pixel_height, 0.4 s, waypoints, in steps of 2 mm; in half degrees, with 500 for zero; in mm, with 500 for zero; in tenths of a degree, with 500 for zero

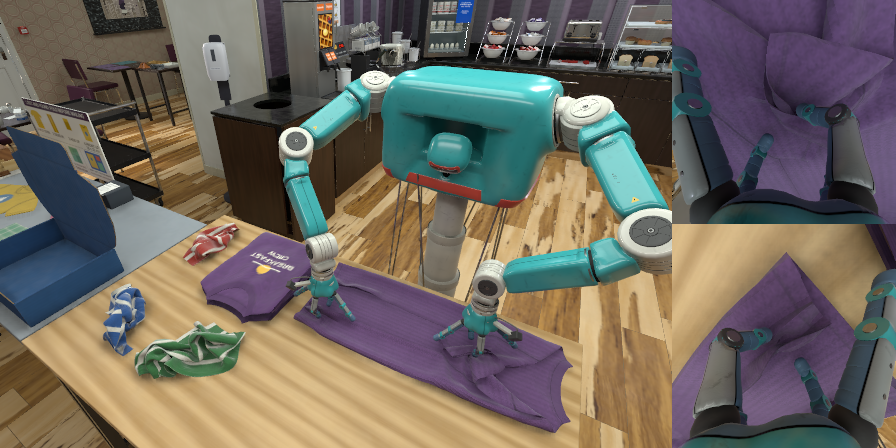R -53 767 721, -2 100 -4, 51 4 86, 40, tips 0 -26 123, 97 0 108, 0 27 123, -95 0 110. L 333 762 587, -1 100 -5, -15 -5 -99, 40, tips 0 27 123, 96 0 108, 0 -27 123, -93 0 112. Base. Camera 1590, -1 55 84, 100 2 0

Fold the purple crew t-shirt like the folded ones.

R336289416504500498501i501500499m500501500r498500498 L471315418506509499501t500500500i500500500m500499500r496500497 B500500500
